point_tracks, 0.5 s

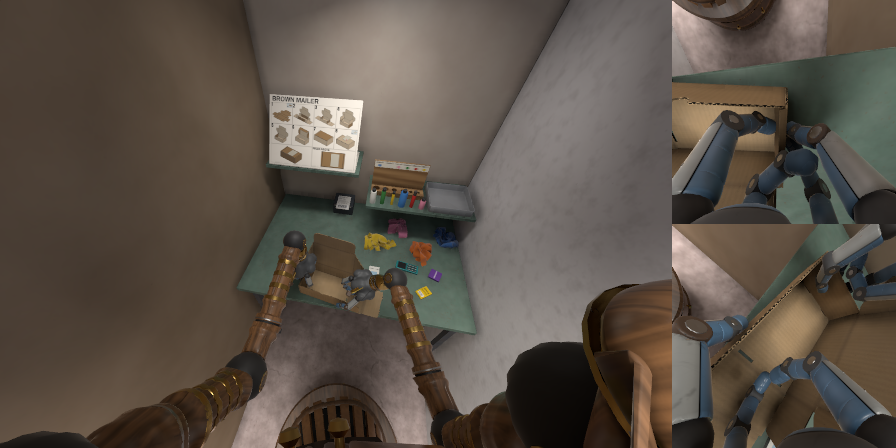R 38 284 997, -61 31 73, 29 -76 57, 133, tips 0 -79 179, -13 0 156, 3 74 179, -42 2 177. L -141 241 1036, 3 63 78, -89 37 -26, 0, tips 0 14 182, 26 -1 174, 0 26 113, -15 0 179. Base. Head -8 47. Camera 973, 0 -67 -74
0: (362.3, 283.8, 0.910)
1: (338.5, 303.5, 0.953)
2: (347.9, 271.6, 1.041)
3: (0.000, -0.079, 0.179)
4: (-0.013, 0.000, 0.156)
5: (0.003, 0.074, 0.179)
6: (-0.042, 0.002, 0.177)
10: (300.6, 262.3, 0.942)
11: (302.5, 276.0, 1.033)
12: (306.6, 274.2, 1.038)
13: (0.000, 0.014, 0.182)
14: (0.026, -0.001, 0.174)
15: (0.000, 0.026, 0.113)
16: (-0.015, 0.000, 0.179)
base: (0.000, 0.000, 0.000)
head: (-0.145, 0.828)

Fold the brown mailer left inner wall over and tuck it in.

0: (362.1, 284.3, 0.914)
1: (338.9, 302.5, 0.961)
2: (346.9, 273.4, 1.040)
3: (0.000, -0.072, 0.179)
5: (0.011, 0.060, 0.178)
6: (-0.060, 0.004, 0.180)
10: (301.1, 262.3, 0.943)
11: (303.1, 276.0, 1.033)
12: (307.1, 274.1, 1.039)
13: (0.000, 0.006, 0.175)
14: (0.017, 0.001, 0.170)
16: (-0.005, 0.000, 0.176)
